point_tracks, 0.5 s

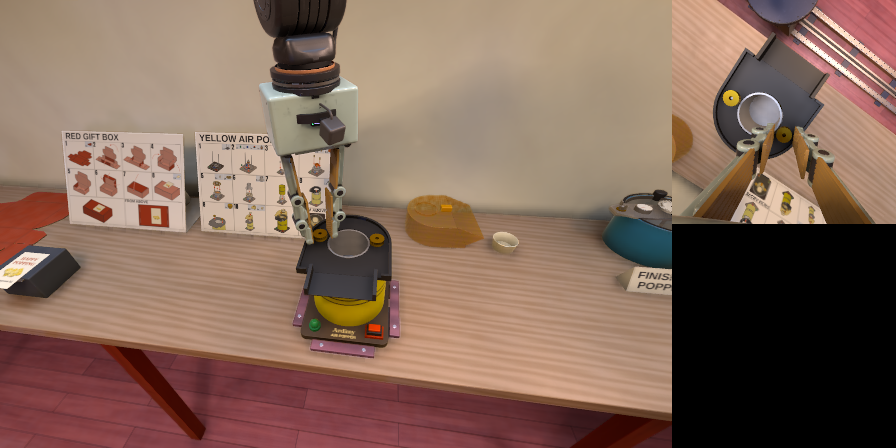R -30 3 549, 4 78 62, -94 23 -24, 33. Base. Camera 545, -3 -78 -62
0: (313.0, 165.1, 0.474)
1: (332.3, 221.4, 0.555)
2: (304.2, 228.3, 0.542)
base: (0.000, 0.000, 0.000)

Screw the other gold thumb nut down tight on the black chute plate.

0: (313.0, 165.1, 0.474)
1: (323.7, 223.5, 0.551)
2: (313.2, 226.1, 0.546)
